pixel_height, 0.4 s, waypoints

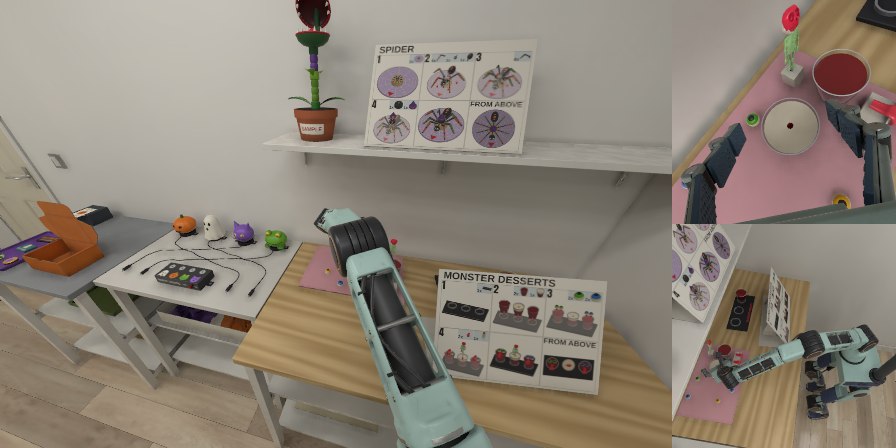R 125 585 743, 55 75 37, 56 -1 -83, 100. Base. Head 5 31. Camera 697, 0 52 86, 100 0 0

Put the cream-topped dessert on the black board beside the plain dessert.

R367257083 B500500500 E500499
